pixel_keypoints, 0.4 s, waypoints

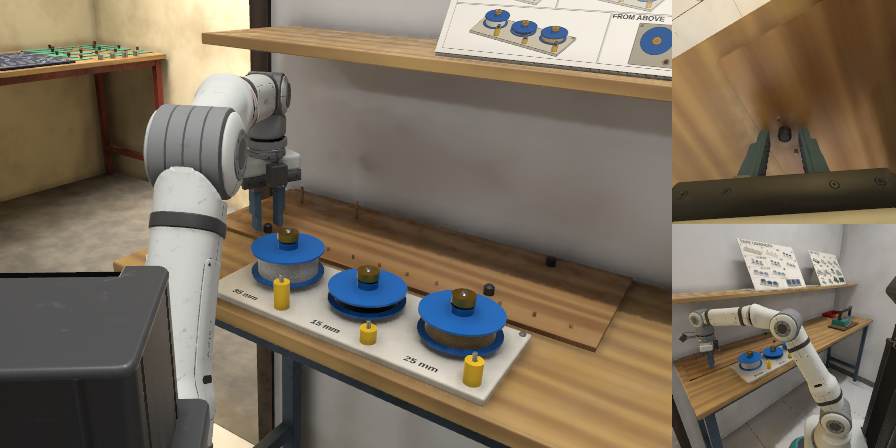R -122 -6 1095, -3 92 38, 82 -19 54, 32. Base. Camera 438, 3 -92 -38

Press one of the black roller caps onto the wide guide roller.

R430401502418501502444493502 B500500500
